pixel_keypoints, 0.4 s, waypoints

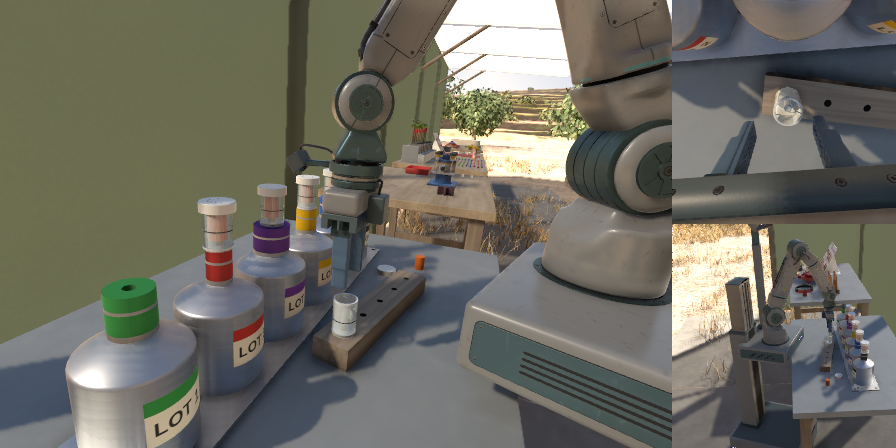R 16 65 507, -7 96 28, 35 -24 91, 56. Base. Camera 338, 6 -96 -27

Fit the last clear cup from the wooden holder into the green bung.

R515505542499640543516605538 B500500500
